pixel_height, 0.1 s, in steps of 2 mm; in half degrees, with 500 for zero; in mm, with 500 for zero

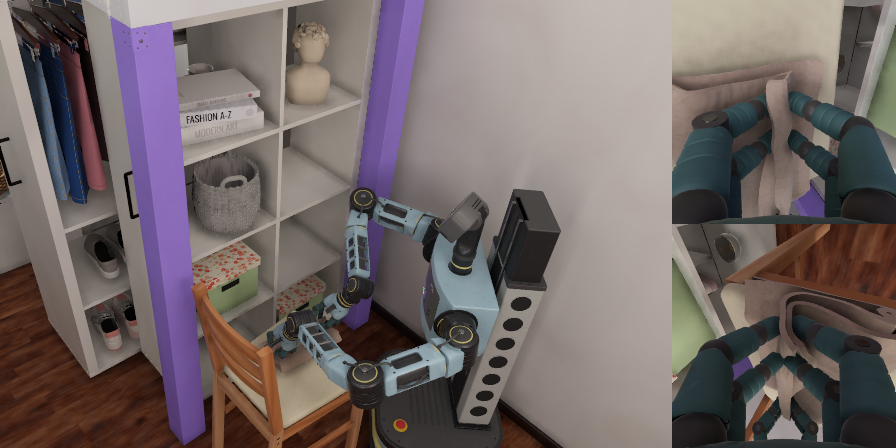R 72 1448 1351, -53 84 11, 60 46 -65, 3, tips 18 -7 130, 19 12 130, -19 7 132, -19 -8 132. L -58 1451 1234, -31 89 34, -60 -46 66, 1, tips 20 8 128, 19 -9 130, -19 -9 129, -19 7 129. Camera 1955, 5 61 79, 100 -9 0

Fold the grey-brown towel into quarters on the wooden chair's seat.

R317320252500500500497t500510495i500486494m500481490r500519490 L276345250500500500499t499482490i500532478m500530480r500470480
